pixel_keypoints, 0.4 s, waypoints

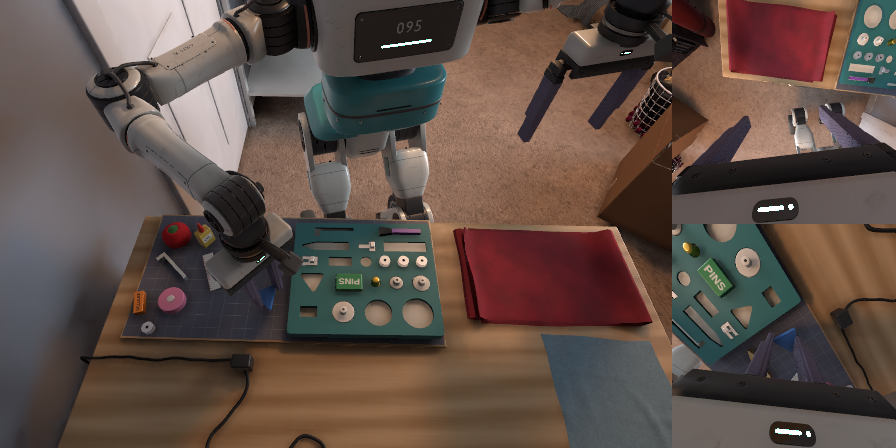R -126 123 691, 1 57 83, -69 60 -40, 36. L 394 -170 660, 0 56 83, -97 19 -13, 128. Camera 702, 0 -56 -83

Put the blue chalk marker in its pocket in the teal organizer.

R432539495456586482428591510 L763260500
